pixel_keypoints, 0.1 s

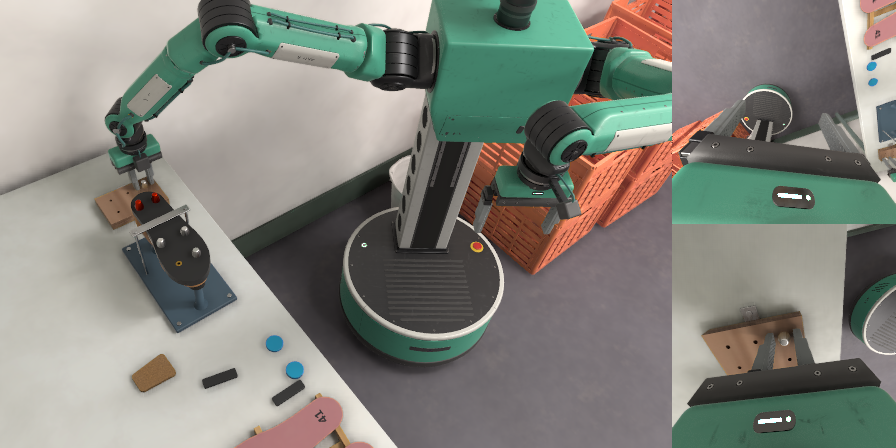R -487 -107 1463, -6 64 76, 80 -42 42, 27. L 303 2 990, -7 64 77, -100 -2 -8, 110. Base. Camera 1125, 7 -64 -77

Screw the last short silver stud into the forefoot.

R298383501303439503313432498 L698427500638499500711501500 B500500500
